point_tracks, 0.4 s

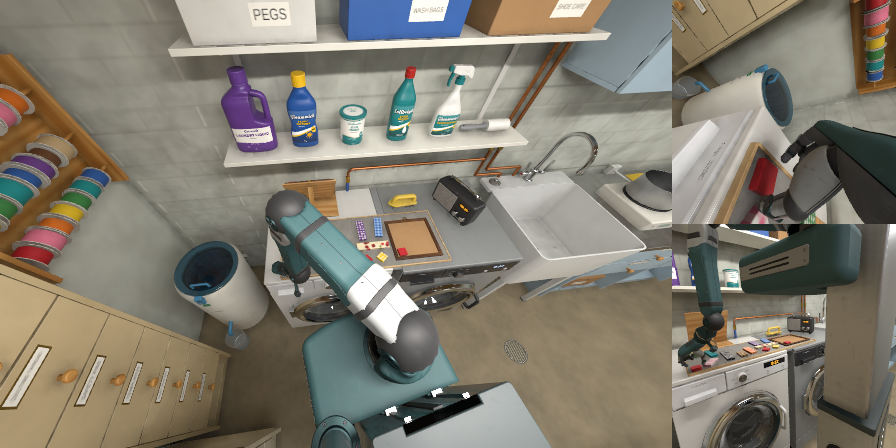R -221 200 1004, 10 15 98, -98 -16 12, 33, tips 15 14 124, 15 80 125, 6 44 74. Base. Camera 958, 0 -61 -79
0: (276.2, 268.8, 0.886)
1: (291.3, 268.6, 1.001)
2: (280.1, 266.4, 1.007)
3: (0.015, 0.014, 0.124)
4: (0.015, 0.080, 0.125)
5: (0.006, 0.044, 0.074)
base: (0.000, 0.000, 0.000)

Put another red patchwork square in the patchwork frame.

0: (276.2, 270.2, 0.895)
1: (291.3, 269.8, 1.010)
2: (280.1, 267.6, 1.016)
base: (0.000, 0.000, -0.001)
